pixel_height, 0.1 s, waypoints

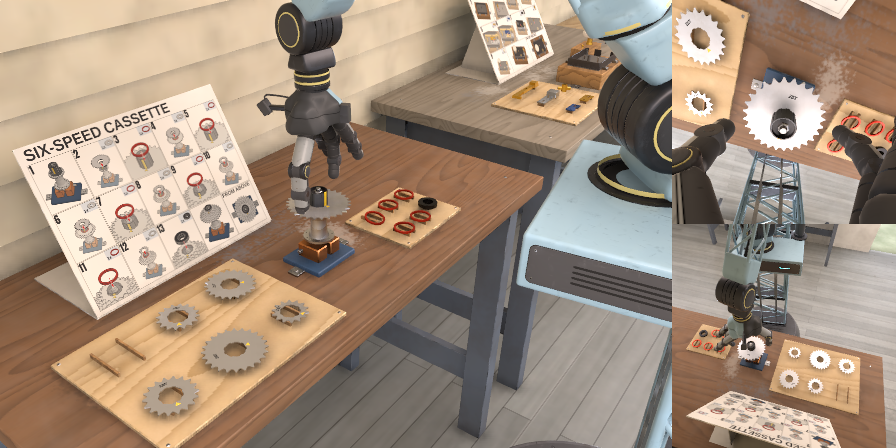R -32 543 1097, 5 100 -4, 36 2 93, 121, tips 0 -73 176, 30 124 157, 0 71 178, -30 125 157. Camera 693, 0 50 87, 100 0 0

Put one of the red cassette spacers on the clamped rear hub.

R318182149500500498503t500497501i500500500m500502501r500500500
